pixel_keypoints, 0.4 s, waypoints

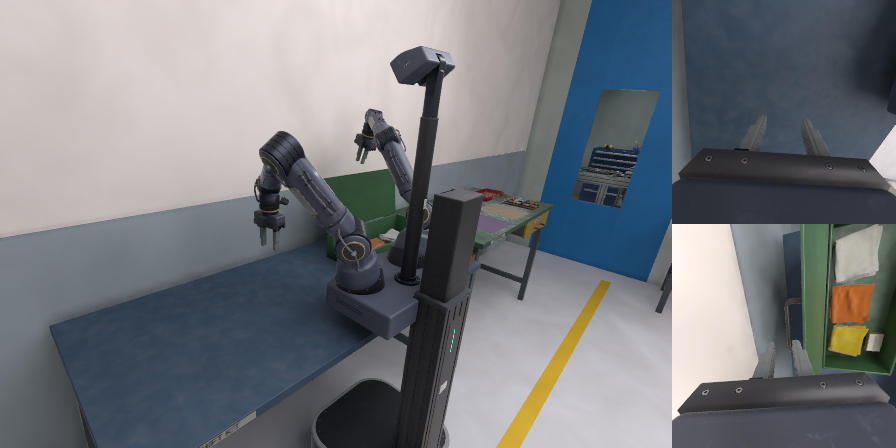R 124 -324 1798, -25 83 50, 66 52 -53, 24. L -240 74 1285, -5 94 33, 82 23 -53, 50. Base. Camera 1523, 6 -94 -33

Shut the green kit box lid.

R526383520518415516524419514 B500500500
